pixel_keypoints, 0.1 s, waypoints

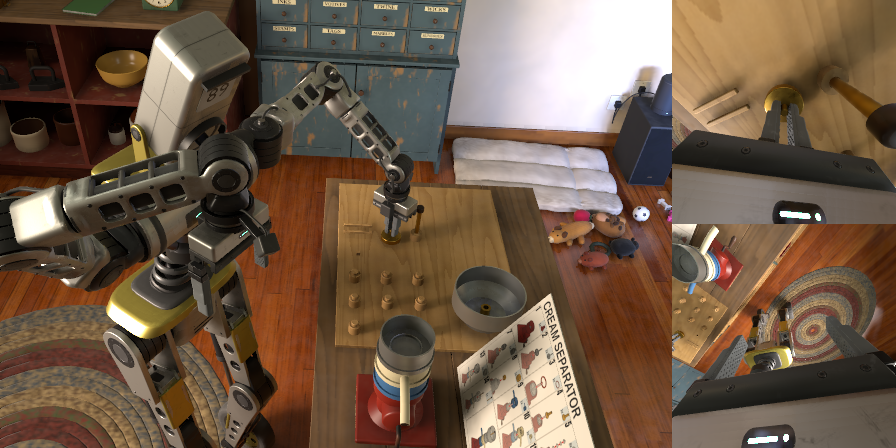R -147 83 969, -4 75 66, -57 52 -63, 110. L 152 16 1835, -4 75 66, 77 44 -46, 11. Base. Camera 2036, 4 -75 -66

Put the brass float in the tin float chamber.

R393491499 L559447492559502494552497492 B500500500
